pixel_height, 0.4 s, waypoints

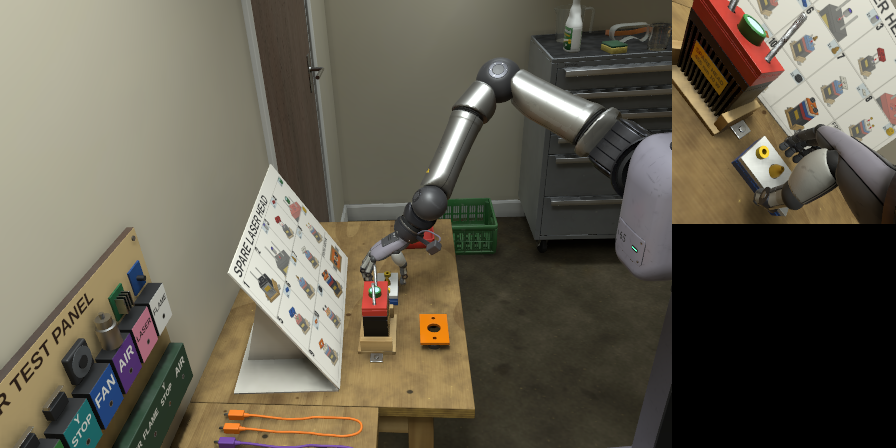R 43 698 963, 0 100 0, -100 0 3, 56, tips 13 5 105, 18 73 105, 4 73 106, -11 74 102. Base. Camera 734, -5 49 87, 100 10 0

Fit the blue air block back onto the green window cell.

R386287017500500500501t500500500i500501500m500500500r500500500 B500500500
